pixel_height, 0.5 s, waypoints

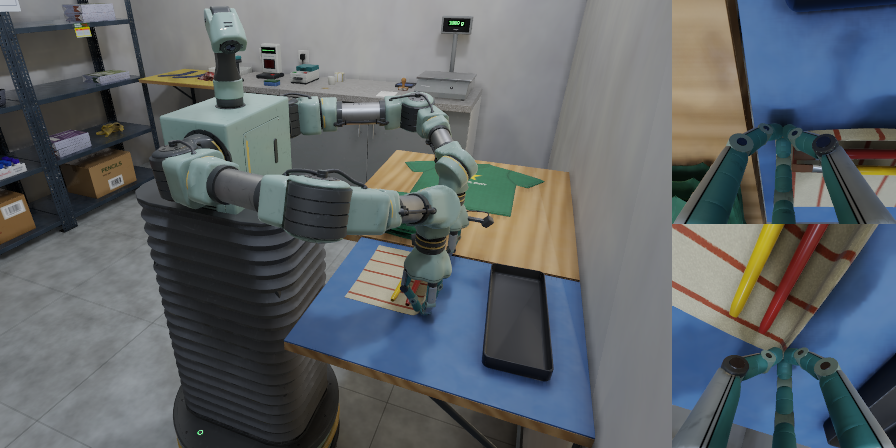R 183 604 744, 0 100 0, 92 0 -40, 0, tips 0 -10 147, 6 4 148, -5 4 147. L 274 606 952, 0 100 0, 11 0 -99, 1, tips 0 6 148, 7 -5 148, -9 -6 148. Base. Camera 628, 0 48 88, 100 0 0

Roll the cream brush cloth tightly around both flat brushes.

R394292041500500500500t500510495i488493493m511493493 L420243040500500500499t500488493i486508491m513508492 B500500500
